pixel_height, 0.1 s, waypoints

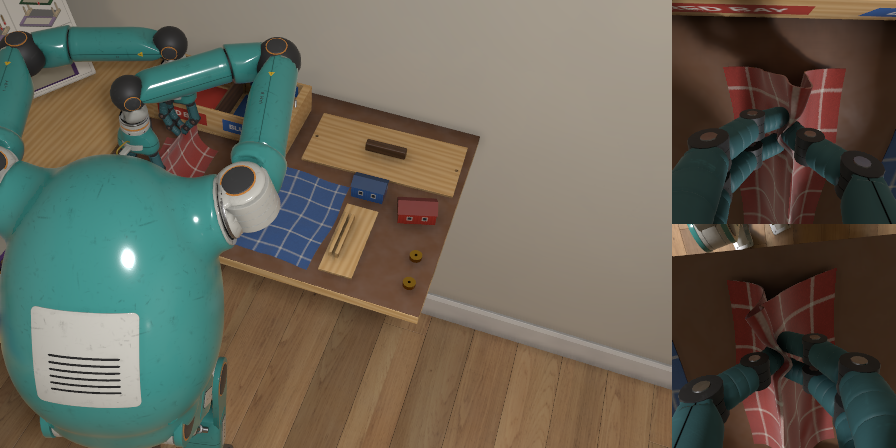R -363 1263 1219, 0 100 1, -93 0 37, 0, tips 0 -7 145, 12 3 146, -12 4 147. L -304 1264 1381, 0 100 0, 93 0 -36, 0, tips 0 6 146, 12 -4 147, -12 -6 147. Base. Camera 1349, 3 75 66, 100 -4 0

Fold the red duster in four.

R145173101500500500500t500529481i500478487m500477487 L182121110500500500500t500470481i500523487m500524487 B500500500
